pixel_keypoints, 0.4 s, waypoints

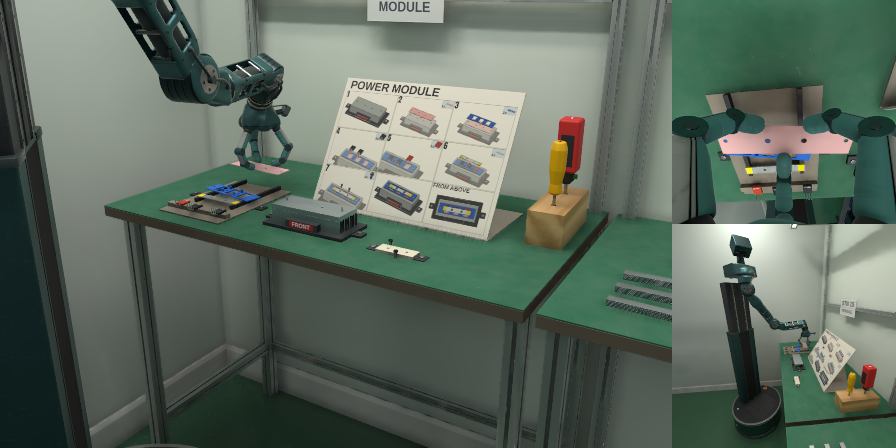R -178 -139 1654, 1 94 35, 37 32 -87, 48, tips 0 -32 138, 27 16 139, -30 17 139. Base. Camera 1303, -1 -94 -34

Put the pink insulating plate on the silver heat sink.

R456354413454429411462439417t500501499i497498499m505498499 B500500500
